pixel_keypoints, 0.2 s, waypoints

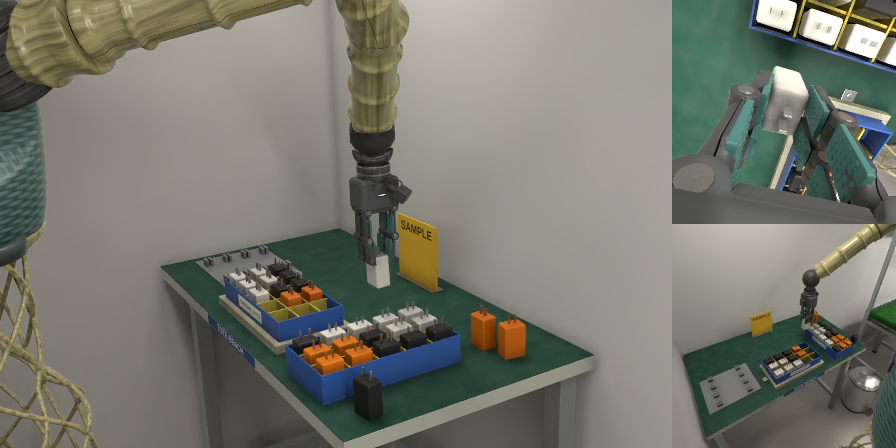R 78 52 1528, 5 96 29, -88 18 -43, 29. Base. Camera 674, -5 -95 -29

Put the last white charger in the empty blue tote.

R506449506516536504499542507 B500500500
